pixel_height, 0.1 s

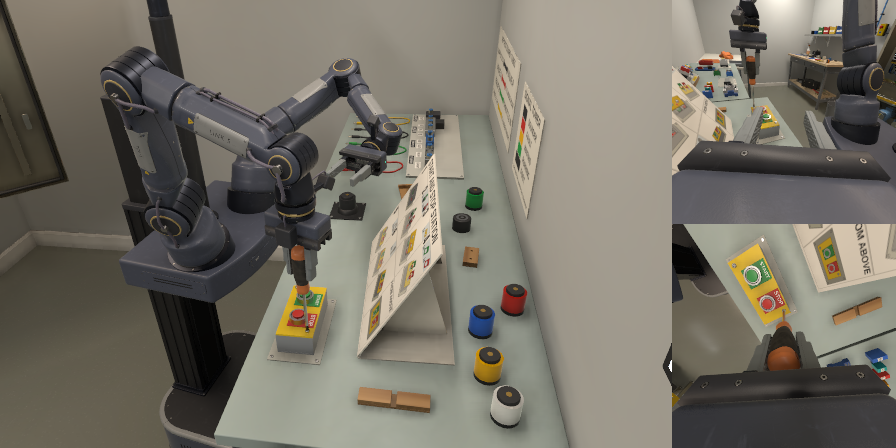R -88 557 753, -1 100 1, 86 2 -51, 32. L -8 539 1091, -55 8 -83, -83 0 55, 56. Base. Camera 769, -2 52 85, 100 4 0

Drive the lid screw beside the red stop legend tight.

R300269210499550500468 L341177230 B500500500
